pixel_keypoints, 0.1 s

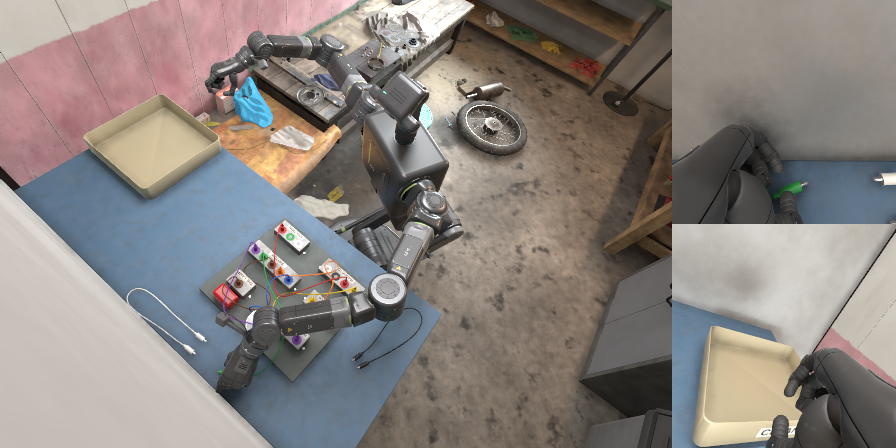R -408 -448 1287, -39 73 56, -80 3 -59, 11, tips 17 28 106, 18 66 108, 6 43 74, -10 40 66, -21 39 59. L -300 395 986, -49 37 79, 23 -82 53, 11, tips 18 -28 107, 18 -65 108, 6 -43 74, -10 -40 66, -21 -39 60. Base. Camera 1103, 13 -51 -85

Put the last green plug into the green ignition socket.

R390258500388309502378307498t501500500i499500500m500500500r500500500l501500500 L401717515391710515386731511t500500500i500500500m500500500r500500500l500500500 B500500500
